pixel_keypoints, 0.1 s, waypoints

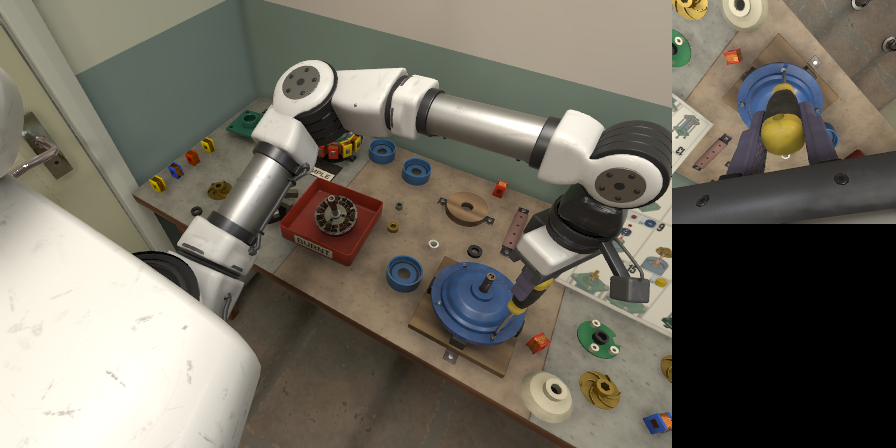R 274 86 530, 0 63 77, -90 33 -27, 30. Base. Camera 1499, -1 -63 -77

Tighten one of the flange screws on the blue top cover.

R734512501691573511695610489 B500500500
